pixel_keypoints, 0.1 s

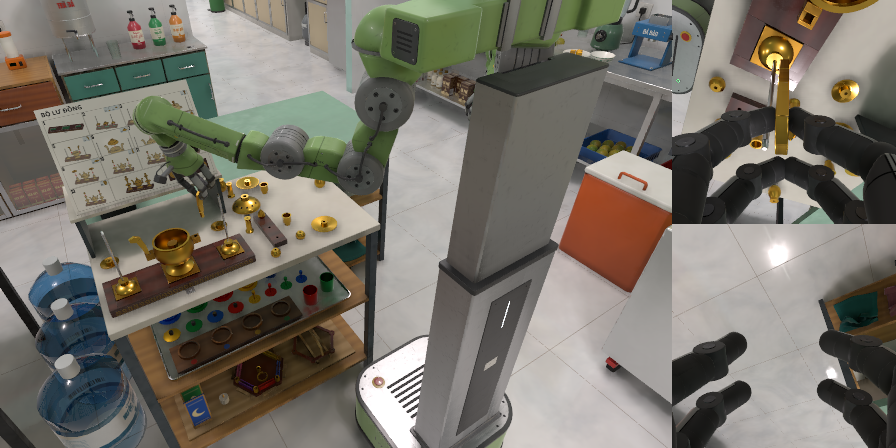R 505 -370 1557, -1 62 78, -99 10 -8, 45, tips 18 -31 147, 18 31 147, -18 30 147, -18 -31 147. L -356 -92 1193, 20 59 78, -84 -31 45, 1, tips 19 7 146, 18 -10 146, -18 -4 145, -18 6 145. Base. Camera 901, -3 -79 -61

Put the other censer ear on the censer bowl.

R652296500653339500633341500t500500500i500500500m500500500r500500500 L337411509360457503362460504t500469479i500543467m500540468r500461469 B500500500
